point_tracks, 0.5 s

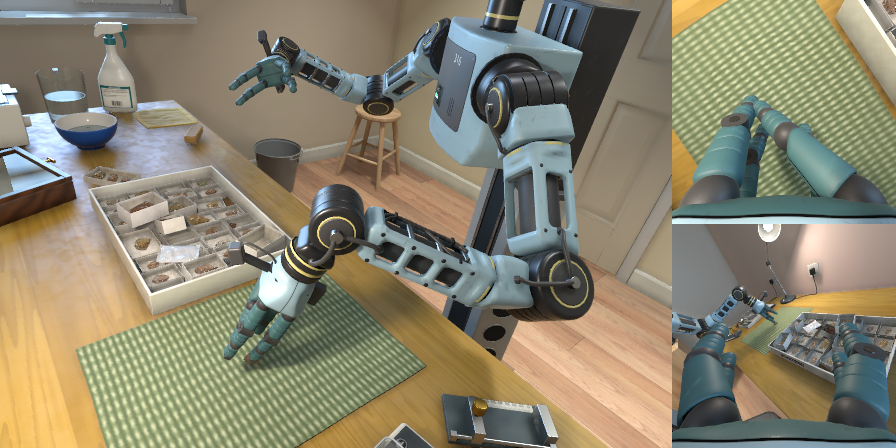R -162 -306 988, -12 62 -77, -95 14 26, 112, tips 19 -66 131, 19 66 131, -19 66 131, -19 -66 131. L -121 151 626, -56 71 43, -4 -54 84, 0, tips 19 -25 126, 19 -36 141, -19 -25 141, -19 25 141. Camera 531, 10 -84 -53
0: (274.4, 67.3, 1.081)
1: (289.8, 79.4, 0.971)
2: (236.1, 92.7, 1.005)
3: (0.019, -0.066, 0.131)
4: (0.019, 0.066, 0.131)
5: (-0.019, 0.066, 0.131)
6: (-0.019, -0.066, 0.131)
10: (293.1, 273.5, 0.575)
11: (250.2, 324.7, 0.634)
12: (248.5, 335.1, 0.617)
13: (0.019, -0.025, 0.126)
14: (0.019, -0.036, 0.141)
15: (-0.019, -0.025, 0.141)
16: (-0.019, 0.025, 0.141)

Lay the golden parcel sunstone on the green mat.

0: (274.4, 67.3, 1.081)
1: (289.9, 79.4, 0.971)
2: (236.1, 92.7, 1.006)
10: (290.8, 234.3, 0.614)
11: (250.6, 285.9, 0.674)
12: (249.1, 294.7, 0.657)
13: (0.019, -0.033, 0.119)
14: (0.019, -0.013, 0.139)
15: (-0.019, -0.011, 0.140)
16: (-0.019, 0.011, 0.140)
